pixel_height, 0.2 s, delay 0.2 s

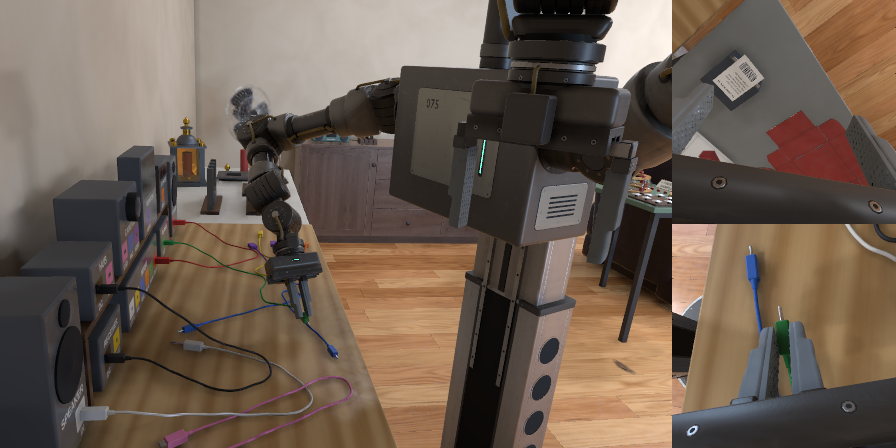R -37 483 939, 29 77 -57, -90 1 -44, 11. L 170 120 412, 0 100 0, 77 0 -64, 110. Base. Camera 534, 2 29 96, 100 -6 0

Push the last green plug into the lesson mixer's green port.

R264286084515556503489 L524228414500500500500 B500500500
